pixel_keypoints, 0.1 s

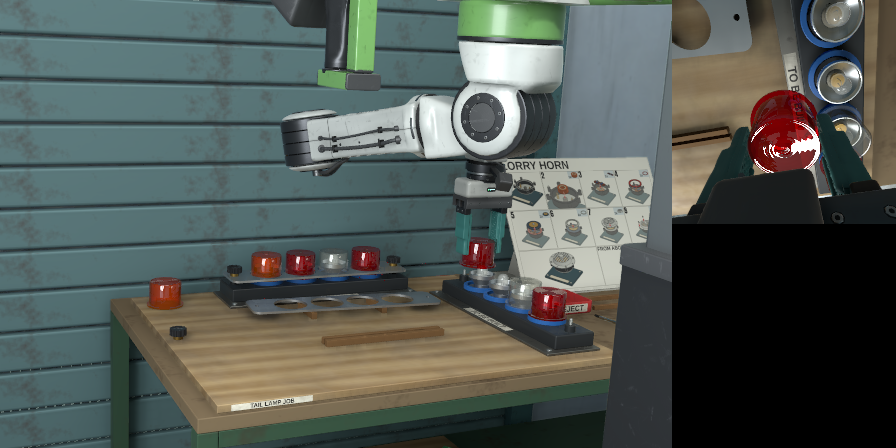R 257 40 1698, -5 98 19, 91 -3 41, 57. Base. Camera 511, 5 -98 -20

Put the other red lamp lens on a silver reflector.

R665434517643531518676528516 B500500500
